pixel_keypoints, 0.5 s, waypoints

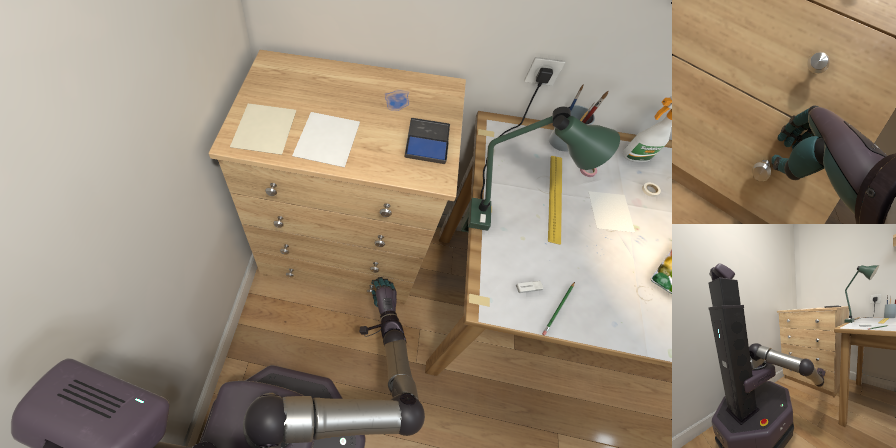R 147 243 1580, -21 -23 95, 4 -97 -22, 22, tips 15 27 124, 20 66 125, 5 63 124, -12 62 121, -28 69 110. Camera 1608, 0 -52 -86

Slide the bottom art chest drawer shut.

R547614494537612497538580492t500476500i501525500m497535501r496546498l499520500
